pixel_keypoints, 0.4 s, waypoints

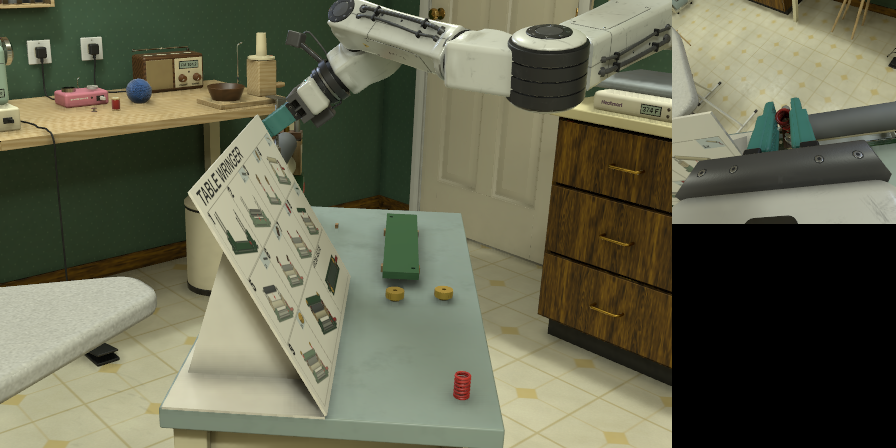R -118 -149 1340, -80 54 25, 8 -32 94, 19. Base. Camera 517, 2 -95 -32

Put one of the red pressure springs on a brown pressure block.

R484323507425390512428385503 B500500500
